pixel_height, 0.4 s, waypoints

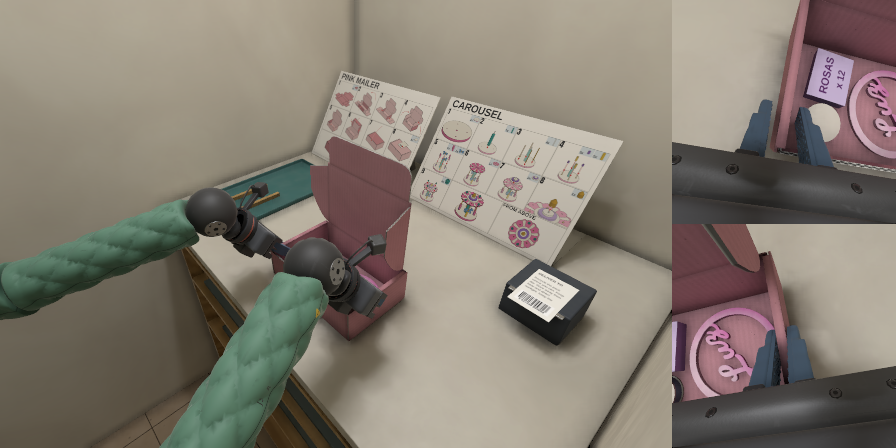R 58 525 487, 48 77 42, 66 0 -75, 9. L -131 526 640, 48 77 42, 66 0 -75, 26. Base. Camera 589, -2 58 81, 100 3 0

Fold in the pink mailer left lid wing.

R373297064500500500492 L269232109497504496500
